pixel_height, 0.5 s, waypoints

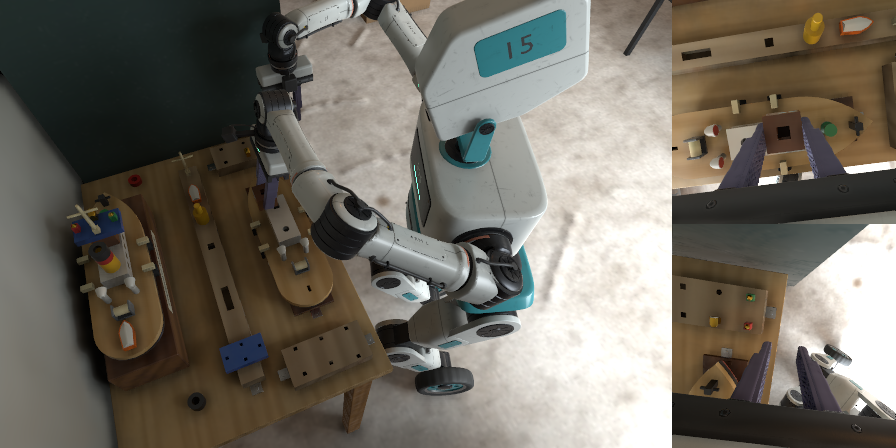R -123 873 903, 0 100 0, 92 0 39, 35. L -164 862 636, -18 98 -8, -38 0 92, 45. Base. Camera 1011, 0 84 54, 100 0 0

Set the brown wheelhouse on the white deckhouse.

R289116138 L269193146500500499490 B500500500
